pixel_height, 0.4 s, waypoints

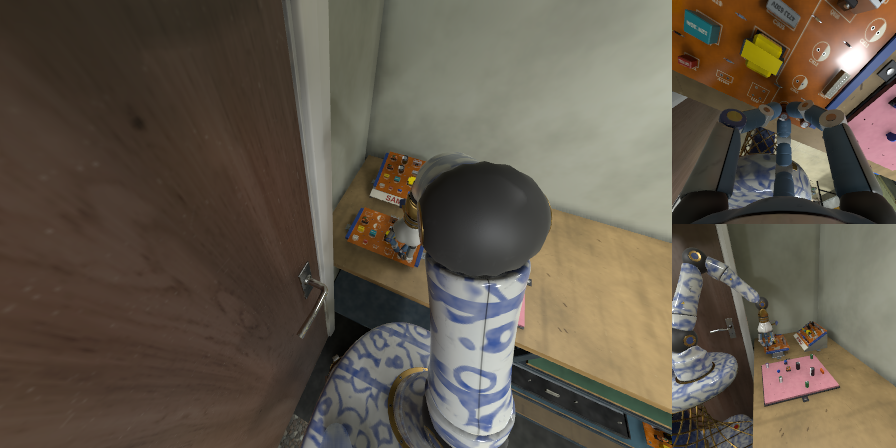R 199 621 353, 0 100 -1, 90 0 -43, 8, tips 0 -12 146, 10 6 146, -11 6 146. Base. Camera 678, 0 81 59, 100 0 0

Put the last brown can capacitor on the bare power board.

R400251051500500500492t500507497i491495495m509495495 B500500500
